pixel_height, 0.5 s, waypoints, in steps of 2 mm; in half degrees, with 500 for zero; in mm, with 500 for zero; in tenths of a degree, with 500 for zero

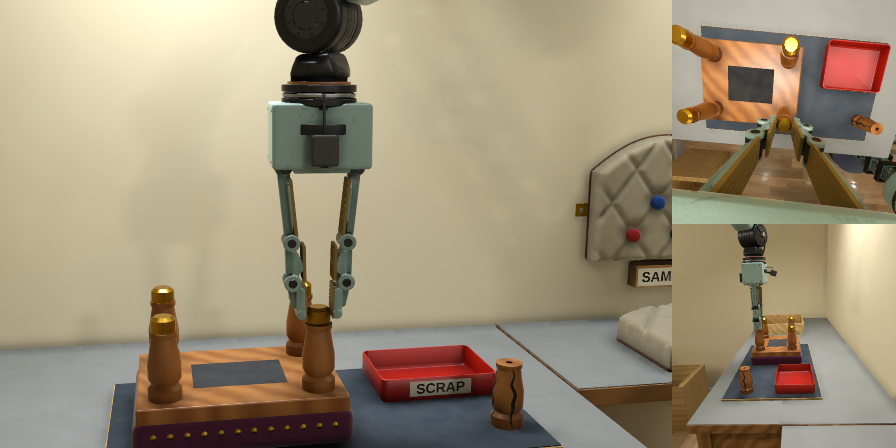R -20 279 1035, 0 100 0, 99 0 14, 30. Base. Camera 1268, 0 18 98, 100 -1 0

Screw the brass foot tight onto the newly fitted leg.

R317296495500592500470
